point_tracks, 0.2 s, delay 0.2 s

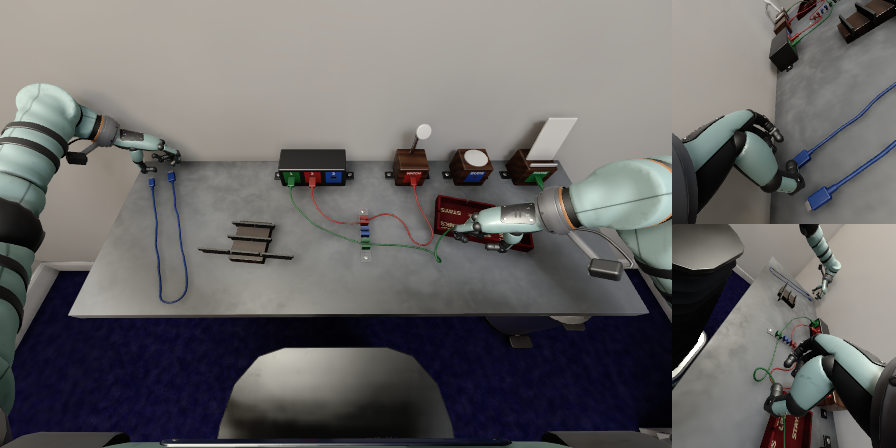R 243 36 451, 0 51 86, -94 -29 17, 16, tips 14 19 91, 14 60 92, 5 37 62. L -421 -136 636, 2 55 83, -90 37 -22, 19, tips 14 -18 90, 14 -62 91, 6 -37 63. Base. Head 0 50. Camera 514, 0 -51 -86
0: (515.1, 205.1, 0.347)
1: (484.6, 247.0, 0.448)
2: (463.1, 240.7, 0.454)
3: (0.014, 0.019, 0.091)
4: (0.014, 0.060, 0.092)
5: (0.005, 0.037, 0.062)
10: (131.5, 125.8, 0.536)
11: (156.0, 170.6, 0.632)
12: (172.6, 165.5, 0.640)
13: (0.014, -0.018, 0.090)
14: (0.014, -0.062, 0.091)
15: (0.006, -0.037, 0.063)
base: (0.000, 0.000, 0.000)
head: (-0.002, 0.871)

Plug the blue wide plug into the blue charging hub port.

0: (515.6, 205.4, 0.347)
1: (484.8, 247.3, 0.447)
2: (463.3, 241.0, 0.454)
3: (0.015, 0.019, 0.091)
10: (133.6, 124.5, 0.542)
11: (157.2, 169.0, 0.638)
12: (173.7, 164.0, 0.647)
15: (0.006, -0.037, 0.062)
